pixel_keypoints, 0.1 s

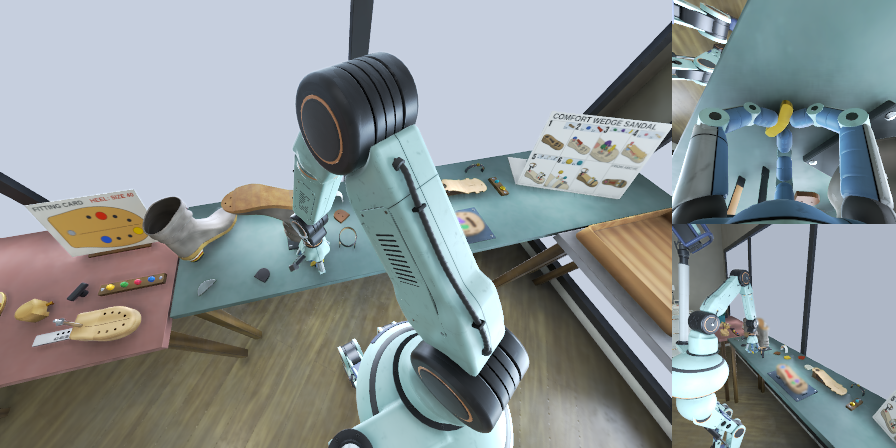R -66 128 774, 0 55 83, -39 -77 51, 16, tips 0 -17 132, 13 8 132, -14 9 132. Base. Camera 717, 0 -55 -84

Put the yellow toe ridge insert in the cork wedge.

R477528495482557499479548492t500502499i500499499m501499499
